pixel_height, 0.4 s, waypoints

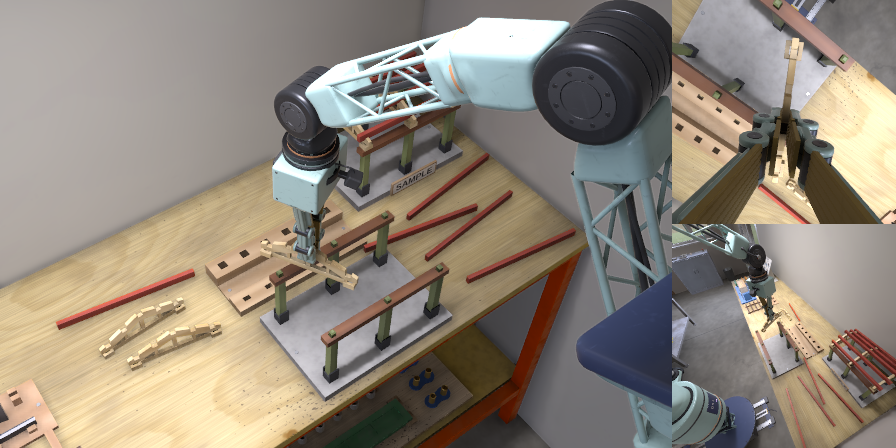R -19 1123 932, -1 100 0, -41 0 -91, 7. Base. Camera 1379, 2 75 66, 100 -3 0

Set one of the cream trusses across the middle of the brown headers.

R349237257500543498493 B500500500
